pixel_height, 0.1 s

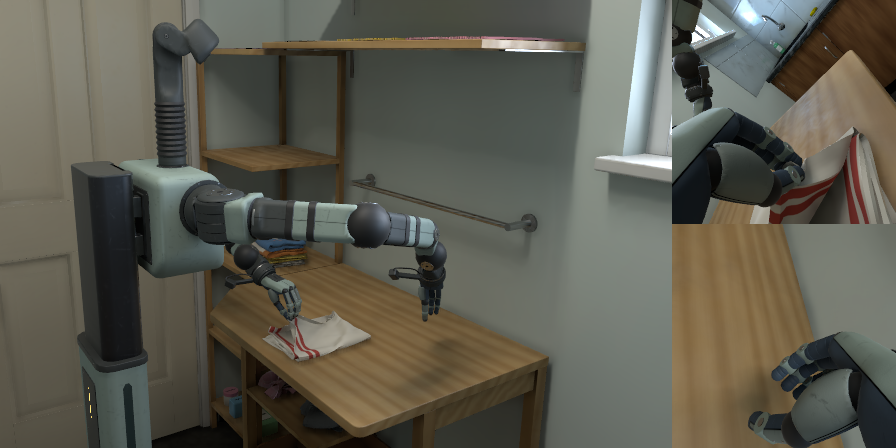R 229 611 1496, 0 100 -3, 23 3 97, 32, tips 13 17 104, 18 62 105, 3 62 105, -11 62 102. L -112 644 1545, 31 91 -26, -72 40 56, 0, tips 13 -38 102, 17 -48 105, 4 -47 104, -11 -44 102. Base. Camera 726, 0 25 97, 100 -1 0

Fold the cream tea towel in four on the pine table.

R425312115500500500499t500500500i500501500m500500500r500500500 L285316078498504497500t502486493i500512495m500503499r500500500 B500500500
